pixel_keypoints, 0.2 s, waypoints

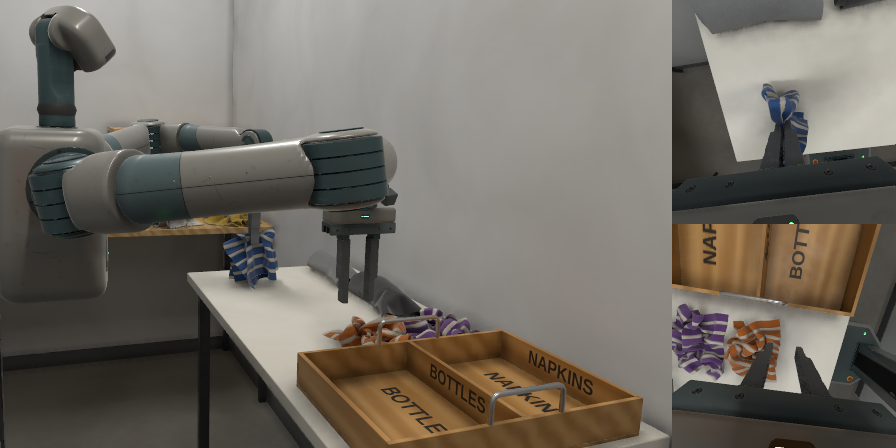R 37 132 1198, -4 99 16, -92 3 -40, 41. L -222 41 1729, -5 98 18, 40 18 -90, 3. Base. Camera 445, 4 -99 -16

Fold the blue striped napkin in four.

R520509500533602499504607499 L422475484422543489418537493 B500500500
